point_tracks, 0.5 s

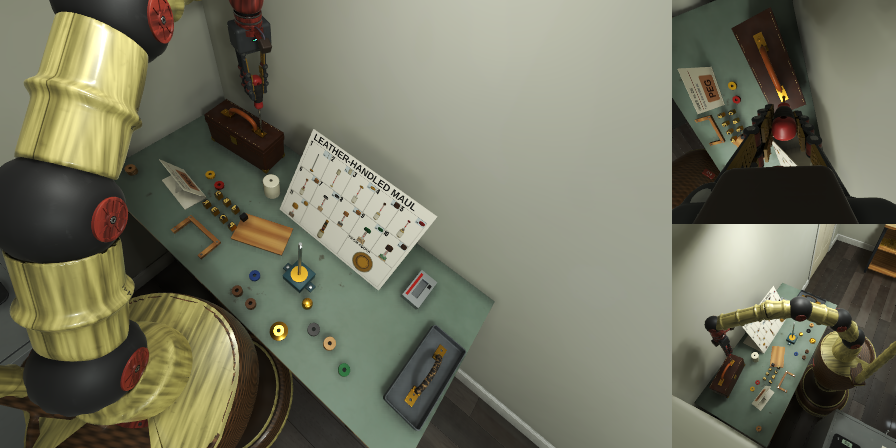R -228 -392 867, -12 49 86, 80 -47 38, 31. Base. Camera 886, 12 -49 -87
0: (250.6, 45.2, 0.764)
1: (247.5, 89.4, 0.858)
2: (263.4, 84.2, 0.877)
base: (0.000, 0.000, 0.000)

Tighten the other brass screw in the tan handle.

0: (251.7, 46.1, 0.765)
1: (250.6, 84.4, 0.872)
2: (262.4, 90.5, 0.866)
